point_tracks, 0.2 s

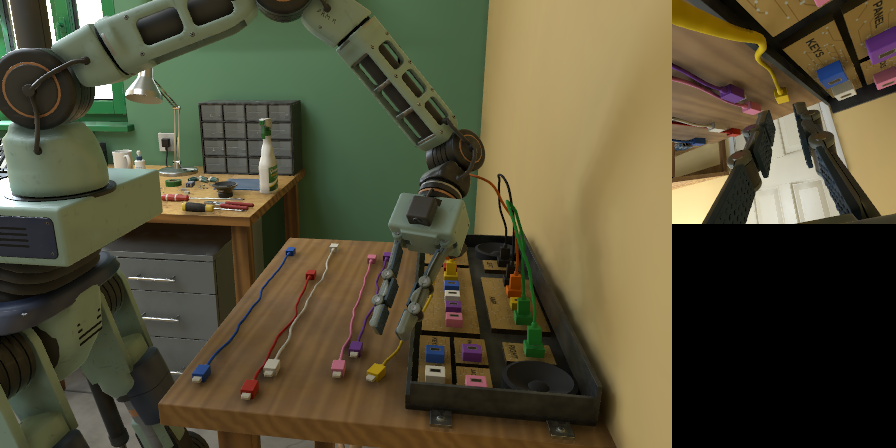R 74 122 714, -38 81 -45, 86 13 -49, 24. Base. Camera 384, -1 -96 -29
0: (421.2, 241.1, 0.767)
1: (377.3, 314.0, 0.724)
2: (408.3, 321.4, 0.703)
base: (0.000, 0.000, 0.000)

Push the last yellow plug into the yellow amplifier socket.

0: (419.6, 258.5, 0.765)
1: (372.8, 329.3, 0.717)
2: (403.9, 337.6, 0.696)
